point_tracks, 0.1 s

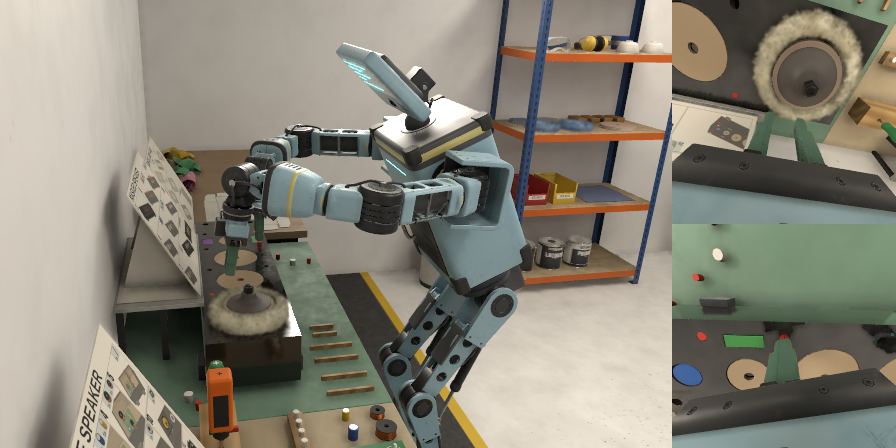R -229 36 1852, -3 94 34, 48 31 -82, 0. L -244 98 1425, -18 94 29, 24 33 -91, 30. Base. Camera 835, 3 -94 -34
0: (257.8, 196.8, 1.811)
1: (257.0, 233.9, 1.860)
2: (259.5, 236.2, 1.844)
10: (235.7, 216.5, 1.389)
11: (229.7, 270.0, 1.402)
12: (228.0, 261.5, 1.447)
base: (0.000, 0.000, 0.000)

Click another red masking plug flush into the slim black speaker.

0: (257.8, 200.8, 1.815)
1: (257.1, 237.8, 1.865)
2: (259.6, 240.1, 1.848)
10: (235.7, 216.7, 1.389)
11: (229.7, 270.2, 1.402)
12: (228.0, 261.6, 1.448)
